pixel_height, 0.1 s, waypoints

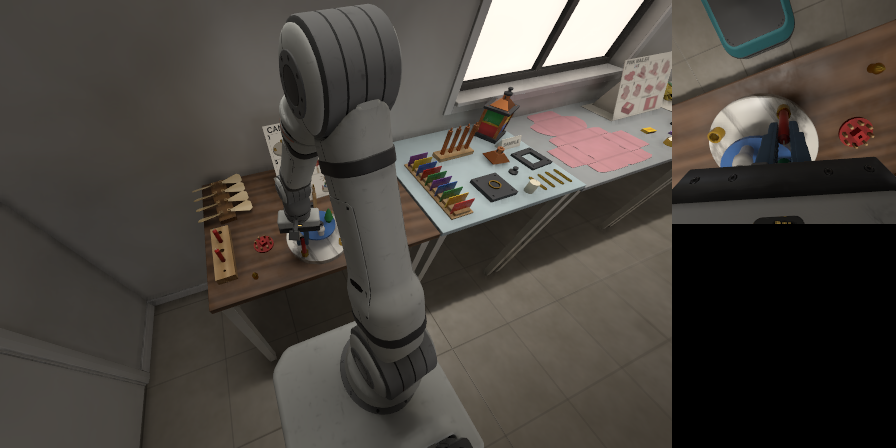R -101 629 446, 0 100 1, -99 0 -10, 13. Base. Camera 728, 0 78 63, 100 0 0

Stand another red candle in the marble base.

R302242087500500500496 B500500500
